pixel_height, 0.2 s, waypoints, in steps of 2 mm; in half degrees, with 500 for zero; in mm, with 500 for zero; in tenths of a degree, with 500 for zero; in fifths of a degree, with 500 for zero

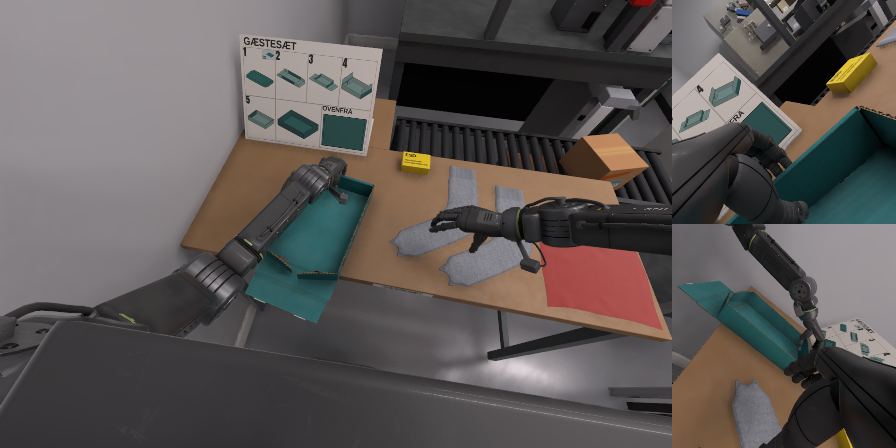R 264 557 295, -18 98 10, -86 -21 47, 81, tips 12 -11 103, 18 89 104, 3 90 105, -11 91 102, -23 88 86. L 7 621 525, 12 95 29, -37 32 -87, 34, tips 12 -15 105, 18 -62 105, 3 -62 105, -11 -63 102, -23 -65 92. Base. Head 8 59. Camera 1473, 0 86 52, 100 0 0

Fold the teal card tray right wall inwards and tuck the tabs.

R452238458t500501500i500500500m500500500r500500500l500500500 L339176431508498496499t500500500i500499500m500500500r500500500l499500500 B500500500
